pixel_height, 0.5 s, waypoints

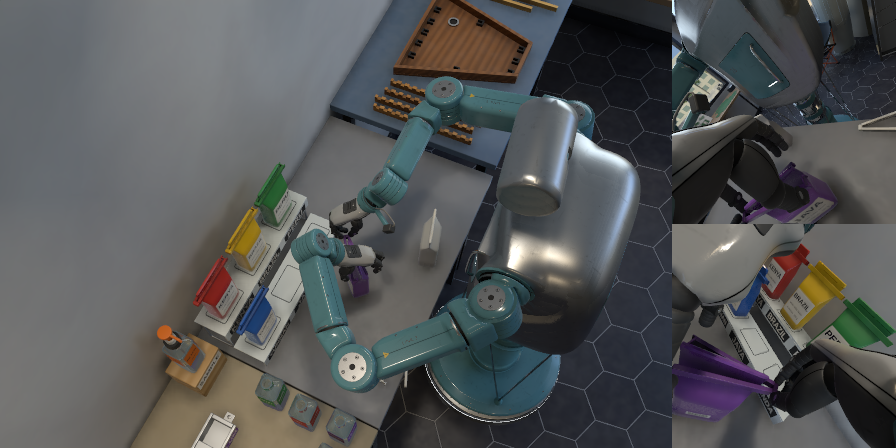R -66 1480 723, -1 100 -5, -100 -1 2, 4, tips 16 36 124, 21 61 126, 5 50 123. L -30 1459 604, 0 100 0, -95 0 -32, 60, tips 15 -9 124, 21 -84 126, 4 -84 125. Base. Camera 1641, -6 89 45, 100 6 0

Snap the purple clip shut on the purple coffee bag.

R346235161500499500496t504513496i500488496m500500500 L360275159500500500499t500500500i500500500m500500500 B500500500
